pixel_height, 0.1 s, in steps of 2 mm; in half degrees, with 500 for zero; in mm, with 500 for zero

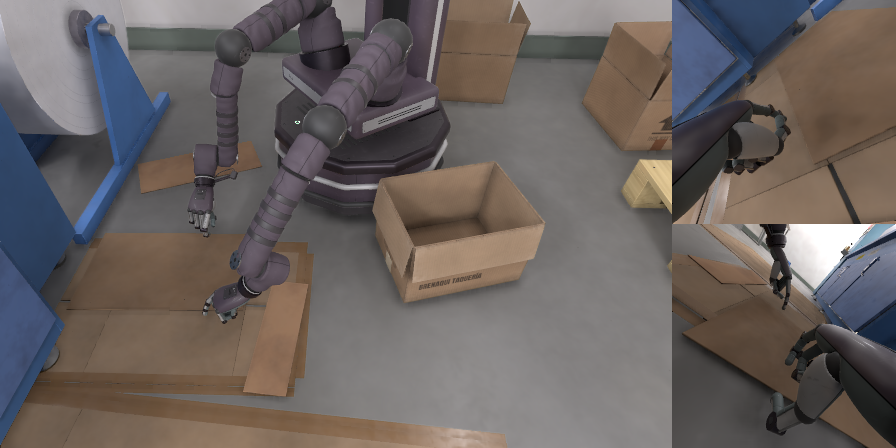R -404 1058 1015, 0 96 -28, 0 -28 -96, 27, tips 15 11 122, 15 72 122, 6 35 80, -9 32 71, -22 32 63. L -282 1057 695, -8 100 -1, 99 8 8, 0, tips 34 -89 106, 30 -118 140, 6 -32 67, -9 -29 61, -21 -30 57. Camera 1081, 0 71 71, 100 0 0

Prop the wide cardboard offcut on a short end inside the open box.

R211232009500500500499t500500500i500499500m500500500r500500499l500500499 L232315010500500500500t500500500i500500500m500500500r500500500l500500500
